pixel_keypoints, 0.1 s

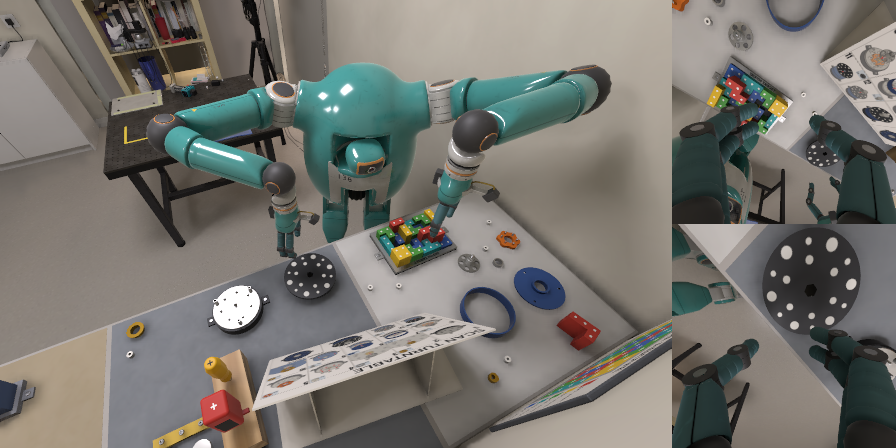R -119 52 843, 3 65 76, -19 75 -63, 56, tips 0 -37 146, 12 36 147, -12 36 147. L 241 -8 696, 1 64 77, -53 66 -53, 57, tips 0 37 146, 12 -36 146, -12 -36 147. Base. Camera 787, -2 -64 -76

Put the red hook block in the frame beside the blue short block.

R451483500461508503453544497t500501500i500500500m500500500 L635457492618535483618494500t500500500i500499500 B500500500
